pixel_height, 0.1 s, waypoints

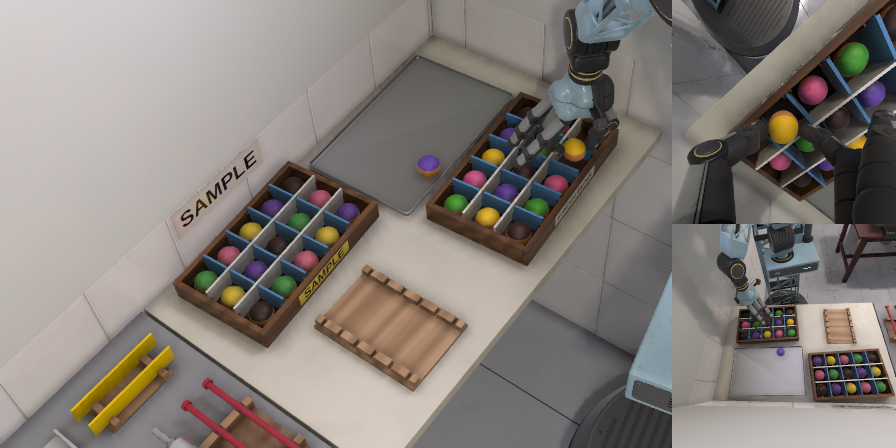R 285 1424 1326, -5 100 -1, -99 -5 -15, 38, tips 0 -33 176, 30 116 165, 0 29 178, -30 111 168. Base. Camera 1508, -10 77 63, 99 13 0

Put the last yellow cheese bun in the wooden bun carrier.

R573145076500500501503t500499500i500501499m500502500r500500500 B500500500
